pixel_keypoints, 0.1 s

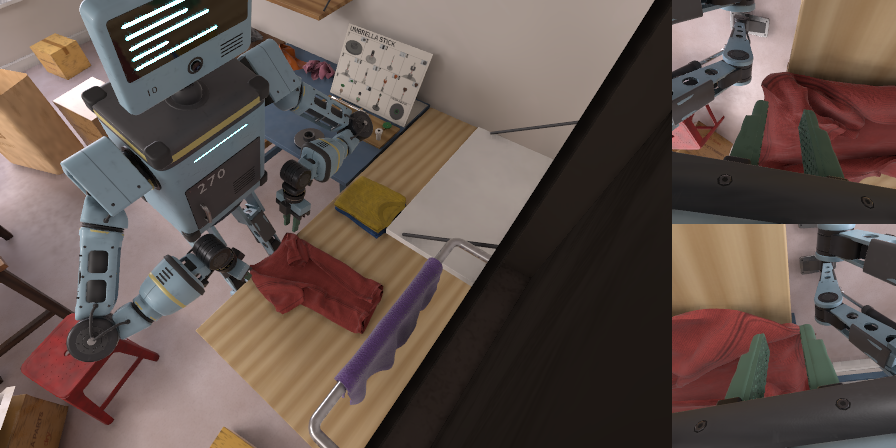R -285 151 1135, 15 39 91, -85 -42 32, 30. L -149 3 1235, -15 71 69, 73 55 -41, 30. Base. Camera 1854, -4 -58 -81

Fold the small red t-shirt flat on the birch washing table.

R392557481415578485402568483 L461458485462505486453492488
